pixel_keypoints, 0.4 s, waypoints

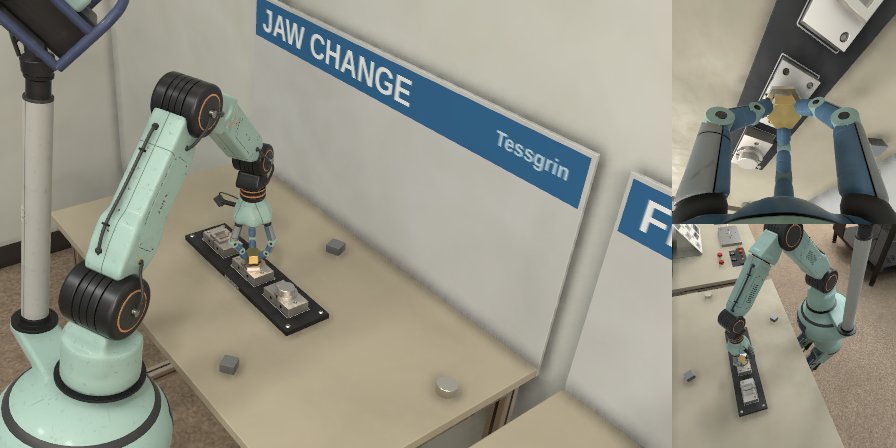R -200 64 1873, -6 85 52, 80 -28 54, 30, tips 0 -23 146, 20 11 146, -21 11 146. Base. Camera 1128, 7 -85 -53

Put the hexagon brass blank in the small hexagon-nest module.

R418477500411544503423538499t500516493i482489490m519488489
